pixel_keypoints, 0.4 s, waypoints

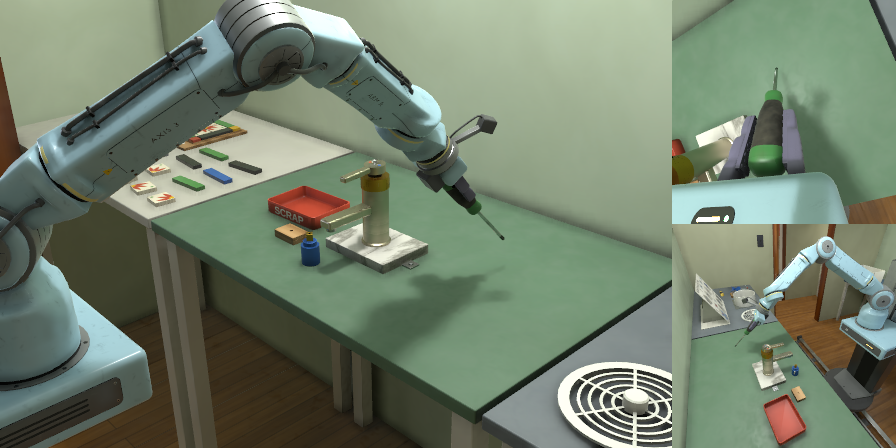R 215 -53 1311, 56 56 61, 48 39 -79, 29. Base. Camera 680, -4 -91 -42

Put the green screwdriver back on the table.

R594438514625496505632504522 B500500500
